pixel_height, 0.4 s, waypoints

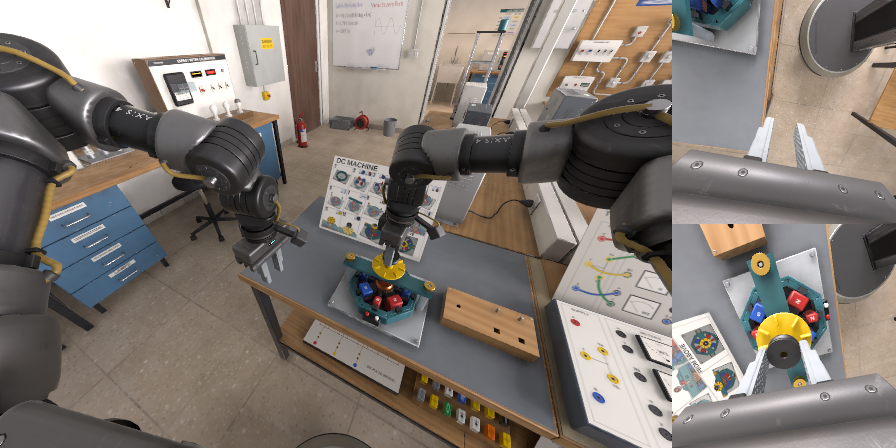R 146 442 398, 0 100 0, -51 0 -86, 42. L -145 414 321, 0 100 0, -51 0 -86, 29. Base. Camera 631, 0 65 76, 100 0 0

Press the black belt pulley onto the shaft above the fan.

R390257176501500500490 L271271217 B500500500
